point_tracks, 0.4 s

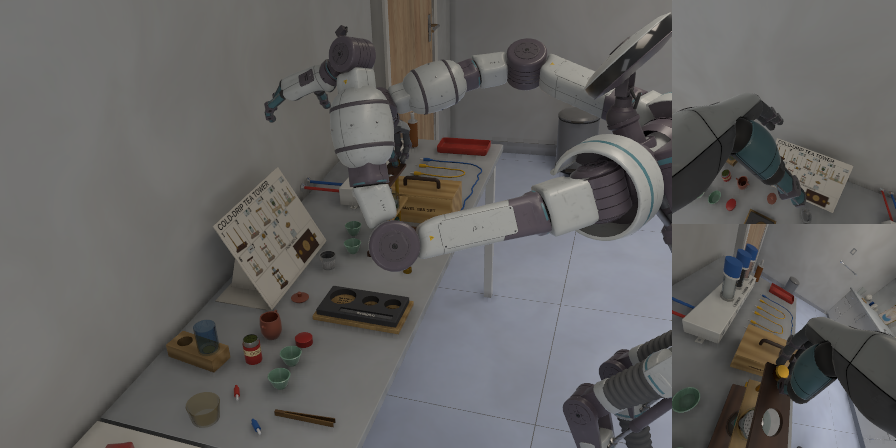R 196 -207 2303, 8 88 46, 55 -43 72, 15, tips 17 41 151, 34 79 154, 8 74 150. L -95 -297 1820, -6 39 92, 98 -17 14, 119, tips 21 14 152, 30 -130 154, 6 -130 154. Base. Camera 1189, -8 -88 -47
0: (394.1, 123.7, 2.248)
1: (393.1, 160.9, 2.290)
2: (398.4, 157.0, 2.316)
3: (0.017, 0.041, 0.151)
4: (0.034, 0.079, 0.154)
5: (0.008, 0.074, 0.150)
10: (298.8, 79.4, 1.710)
11: (324.6, 102.7, 1.830)
12: (271.0, 110.5, 1.810)
13: (0.021, 0.014, 0.152)
14: (0.030, -0.130, 0.154)
15: (0.006, -0.130, 0.154)
base: (0.000, 0.000, 0.000)

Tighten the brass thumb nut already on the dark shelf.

0: (393.7, 123.4, 2.253)
1: (393.5, 159.6, 2.302)
2: (397.5, 157.5, 2.314)
3: (0.030, 0.063, 0.144)
4: (0.032, 0.067, 0.151)
5: (0.009, 0.073, 0.150)
10: (298.5, 79.5, 1.712)
11: (324.3, 102.8, 1.832)
12: (270.8, 110.7, 1.812)
13: (0.021, 0.013, 0.152)
